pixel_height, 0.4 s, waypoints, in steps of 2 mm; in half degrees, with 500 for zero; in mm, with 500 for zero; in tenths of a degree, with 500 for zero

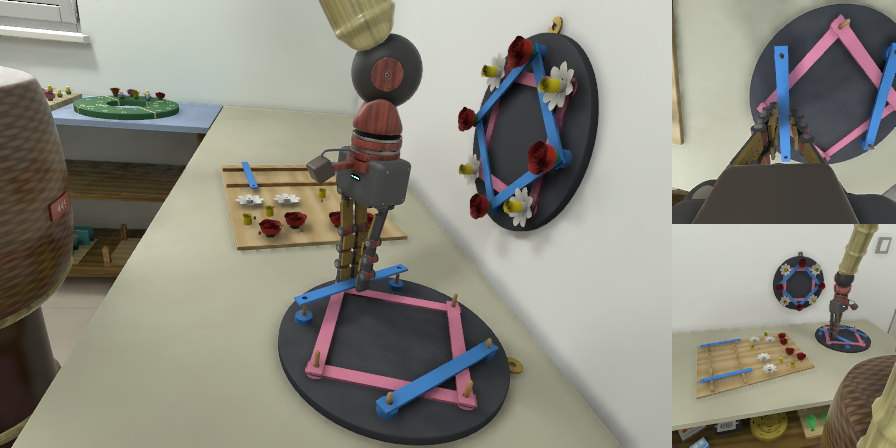R 62 317 514, -1 100 0, 58 0 -82, 17. Base. Camera 1161, 4 42 90, 100 -10 0

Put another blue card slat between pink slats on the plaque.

R355279416500501500495 B500500500
